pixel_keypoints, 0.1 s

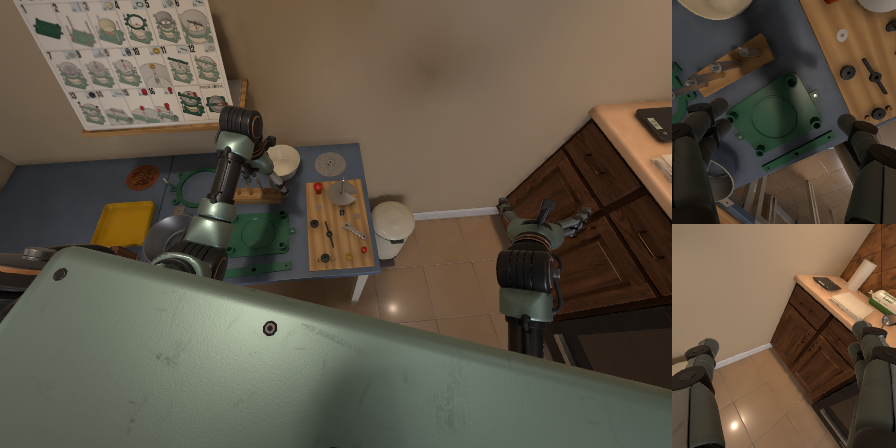R 464 -33 579, 62 -48 62, 78 26 -57, 126, tips 0 -75 146, 12 74 147, -12 74 147. L -207 -118 768, -1 42 91, 87 45 -20, 108, tips 0 63 146, 12 -62 147, -12 -62 147. Base. Head 13 63. Camera 833, 0 -45 -89

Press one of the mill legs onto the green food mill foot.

R695517499t500500500i500500500m500500500 L414395516439448516411421512t500493500i500511500m500511500 B500500500
